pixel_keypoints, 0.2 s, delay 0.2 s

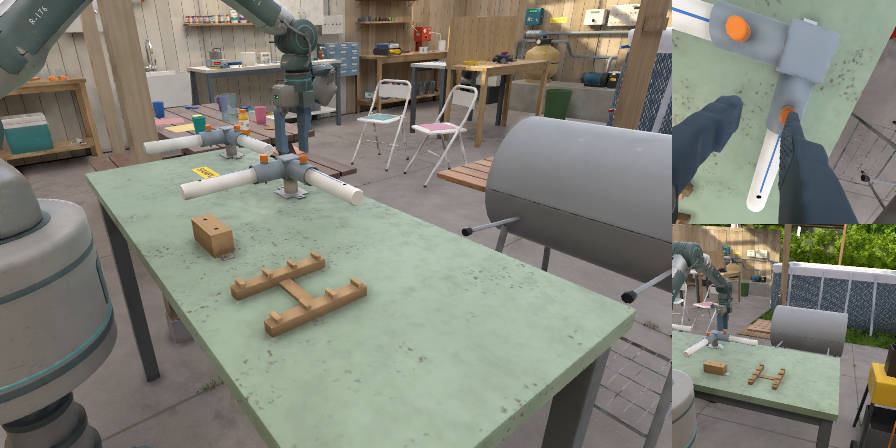R -85 -191 1071, 2 91 41, 81 -26 54, 43. Base. Camera 405, -3 -91 -41

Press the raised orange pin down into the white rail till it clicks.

R439263438423349428462340453 B500500500
